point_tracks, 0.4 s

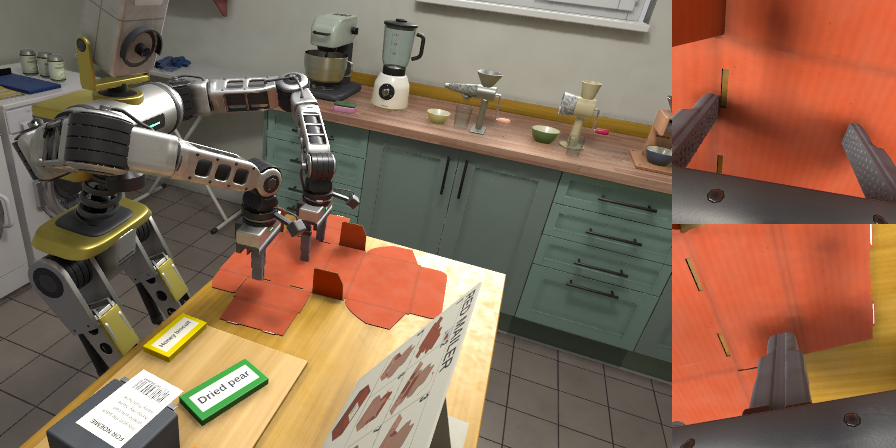R -157 99 1026, -9 88 47, -27 43 -86, 0. L -56 53 1247, -10 88 47, -30 42 -86, 100. Base. Camera 648, 10 -88 -47
0: (258.6, 219.4, 0.970)
1: (259.2, 269.4, 1.035)
2: (255.2, 274.4, 1.017)
10: (316.0, 200.4, 1.191)
11: (303.3, 256.0, 1.195)
12: (320.0, 233.7, 1.298)
base: (0.000, 0.000, 0.000)

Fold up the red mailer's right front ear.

0: (220.8, 232.0, 0.985)
1: (223.3, 280.3, 1.050)
2: (218.9, 285.5, 1.033)
10: (315.9, 205.7, 1.197)
11: (303.0, 261.0, 1.202)
12: (319.8, 238.4, 1.305)
